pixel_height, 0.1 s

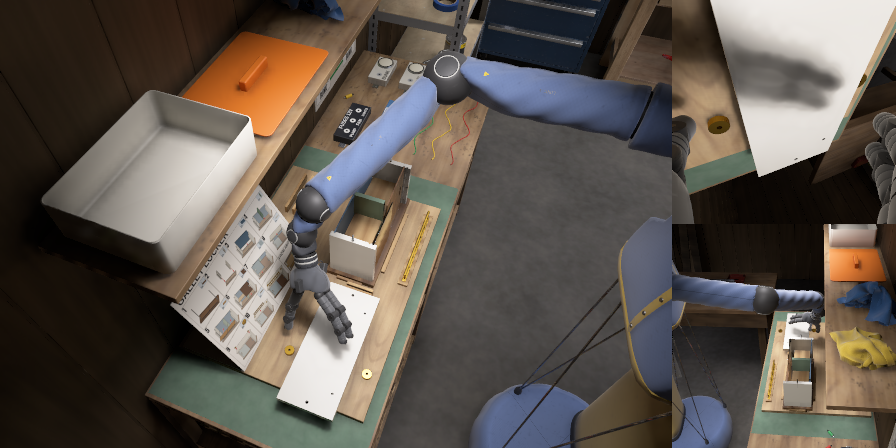R -62 1227 599, 12 79 -60, 84 -40 -37, 152, tips 0 -92 176, 15 91 178, -15 90 178. Base. Camera 1332, -1 79 61, 100 1 0

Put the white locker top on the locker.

R317328106506499503500t500500500i500500500m500500500 B500500500
